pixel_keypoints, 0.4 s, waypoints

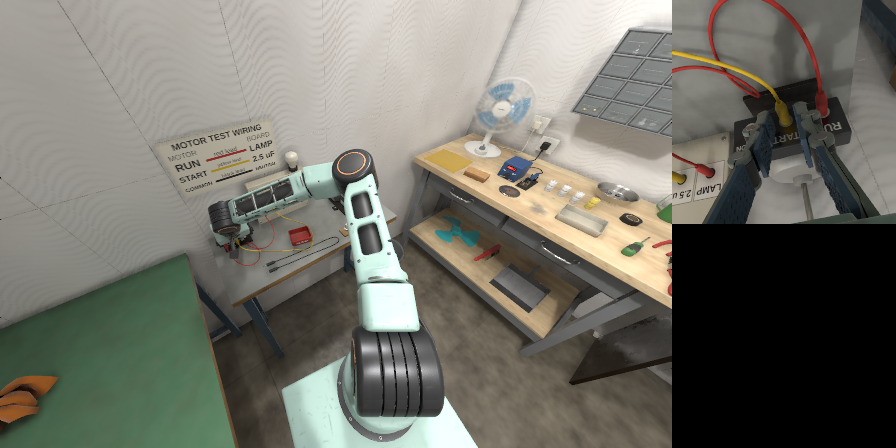R -372 54 834, -30 25 92, -83 40 -39, 24. Camera 717, 0 -70 -72

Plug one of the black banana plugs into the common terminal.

R407488453411500453400511444
